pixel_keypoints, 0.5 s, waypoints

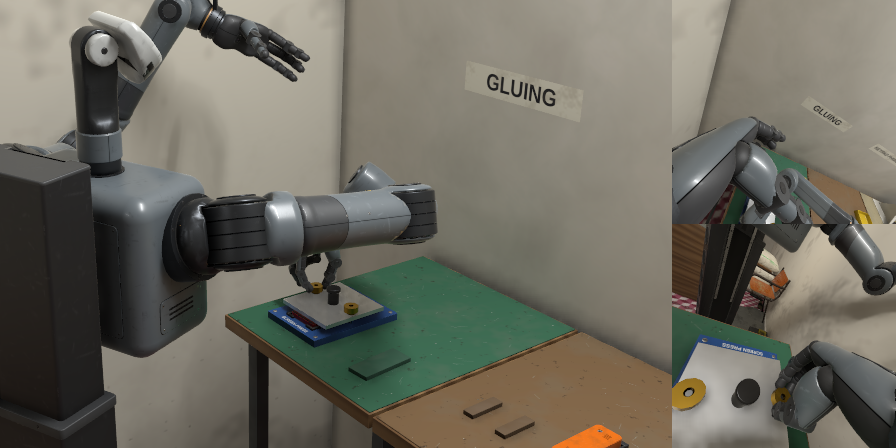R -40 116 1942, -2 94 35, -99 4 -15, 17, tips 14 27 123, 25 60 124, 6 62 125, -13 40 60. L -101 -314 1877, 67 60 -44, -55 0 -84, 96, tips 17 13 122, 29 -106 123, 6 -107 125, -18 -107 121. Camera 866, 3 -93 -36

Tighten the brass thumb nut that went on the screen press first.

R478502501483589498472586504t509541481i498483492m500478489r500501498 L406202500
